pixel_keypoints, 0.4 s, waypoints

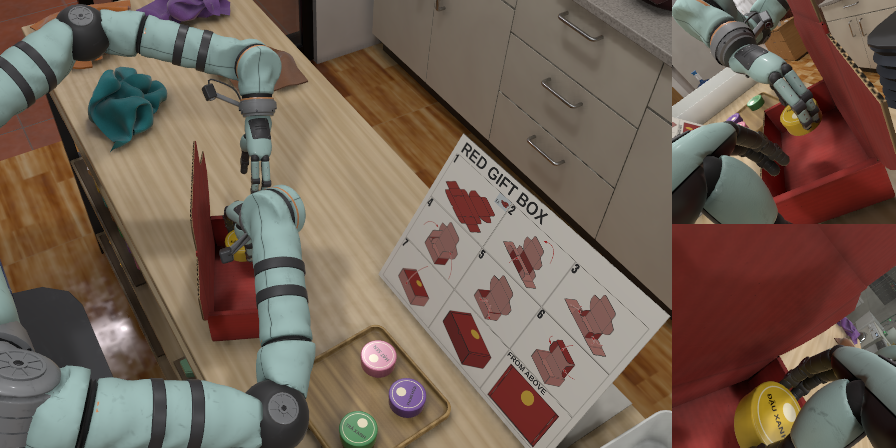R -157 30 1249, -5 61 79, -49 -71 51, 51, tips 13 8 105, 17 71 105, 3 71 105. L -152 -76 1325, -21 78 59, -37 -62 69, 62, tips 12 -2 104, 18 -76 105, 4 -76 105. Base. Camera 1897, 0 -68 -74

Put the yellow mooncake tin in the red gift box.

R397477545408559546394523538t501522497i499486499m500491499 L424348500407415500421455500t500499500i500500500m500500500 B500500500
